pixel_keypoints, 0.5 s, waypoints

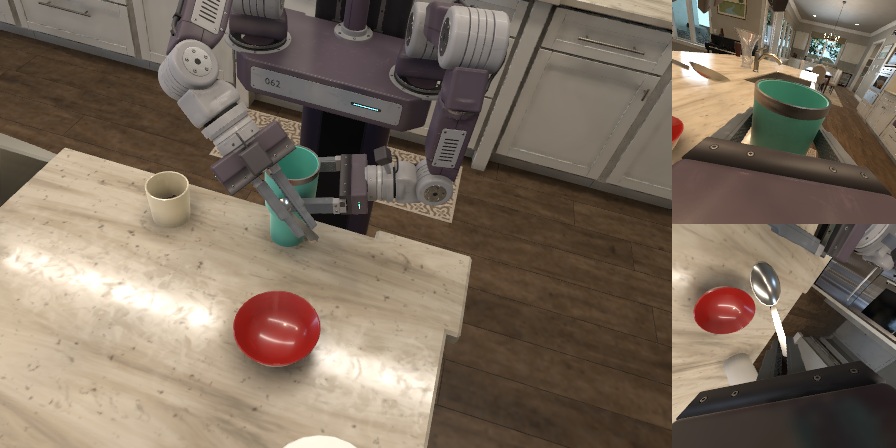R -49 1 780, 57 78 25, 79 -61 12, 11. L -87 -70 969, -100 2 7, 3 -73 69, 93. Camera 1712, 11 -68 -72

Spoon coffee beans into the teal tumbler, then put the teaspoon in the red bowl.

R429517533446637504459630509 L517438500454414497449470504
